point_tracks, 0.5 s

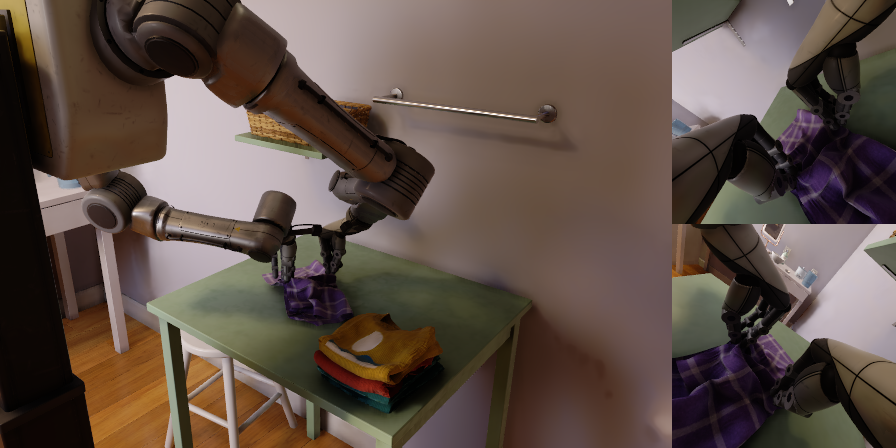R -8 106 1377, -3 92 39, -71 -29 64, 0, tips 18 48 134, 27 55 136, 5 50 134, -11 52 131. L -116 118 1344, 0 91 41, 6 41 -91, 0, tips 17 -39 134, 26 -52 135, 8 -51 135, -11 -51 131. Base. Camera 662, 0 -93 -36
0: (333.0, 221.0, 1.330)
1: (334.6, 267.9, 1.371)
2: (328.8, 265.1, 1.383)
3: (0.018, 0.048, 0.134)
4: (0.027, 0.055, 0.136)
5: (0.005, 0.050, 0.134)
6: (-0.011, 0.052, 0.131)
10: (284.5, 227.0, 1.295)
11: (286.1, 275.1, 1.335)
12: (286.2, 270.9, 1.353)
13: (0.017, -0.039, 0.134)
14: (0.026, -0.052, 0.135)
15: (0.008, -0.051, 0.135)
16: (-0.011, -0.051, 0.131)
base: (0.000, 0.000, 0.000)

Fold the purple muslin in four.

0: (333.3, 219.4, 1.329)
1: (334.8, 266.4, 1.369)
2: (328.9, 263.6, 1.382)
3: (0.018, 0.047, 0.134)
4: (0.025, 0.055, 0.135)
5: (0.006, 0.054, 0.136)
6: (-0.011, 0.056, 0.131)
10: (285.0, 225.4, 1.293)
11: (286.4, 273.7, 1.333)
12: (286.5, 269.4, 1.352)
13: (0.020, -0.070, 0.121)
14: (0.020, -0.035, 0.127)
15: (0.005, -0.042, 0.130)
